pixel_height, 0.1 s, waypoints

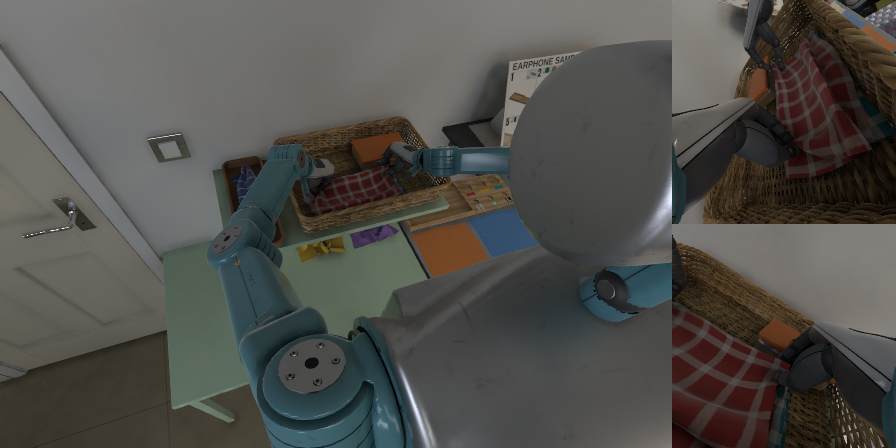R 194 714 715, -30 94 15, -32 -24 91, 2, tips 15 39 124, 21 56 125, 4 55 124. L -8 717 633, -11 98 16, -75 3 -66, 2, tips 15 -40 123, 21 -57 125, 4 -57 125. Base. Camera 1095, 5 81 58, 100 -6 0

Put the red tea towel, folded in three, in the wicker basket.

R385168382498500499508t500495501i500503501m500505501 L317187379500500500508t500507501i500497500m500496500 B500501500
